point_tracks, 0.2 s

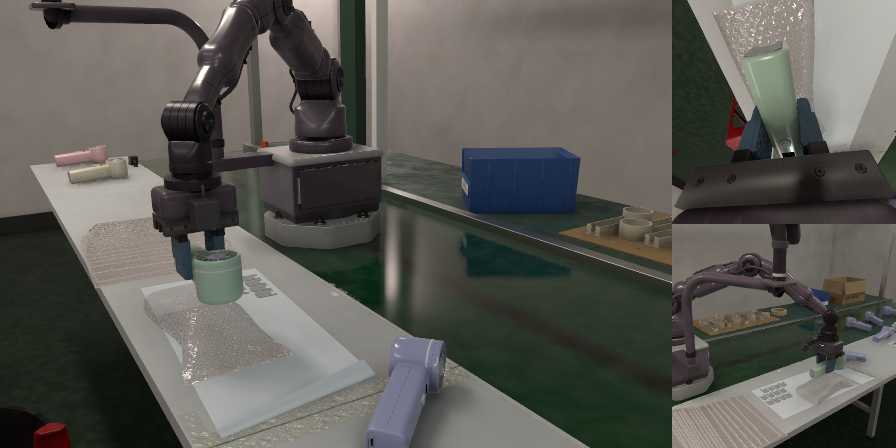R -176 52 812, 2 96 27, 86 -15 49, 30. Camera 1114, -2 -96 -27
0: (191.2, 171.4, 0.780)
1: (179.7, 266.8, 0.800)
2: (216.8, 259.7, 0.825)

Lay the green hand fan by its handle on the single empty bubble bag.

0: (191.8, 178.9, 0.783)
1: (191.6, 271.6, 0.810)
2: (206.5, 268.7, 0.820)
